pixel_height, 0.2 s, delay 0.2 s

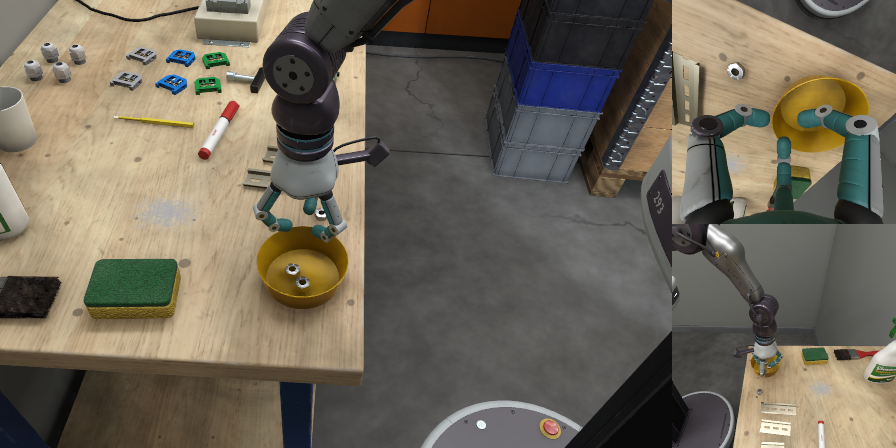R -15 494 458, 0 100 0, -22 0 -98, 30, tips 0 -22 111, 19 11 111, -19 11 111. Camera 544, 3 73 68, 100 -5 0

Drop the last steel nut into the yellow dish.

R319198041500509500501t500500499i500500500m500500499
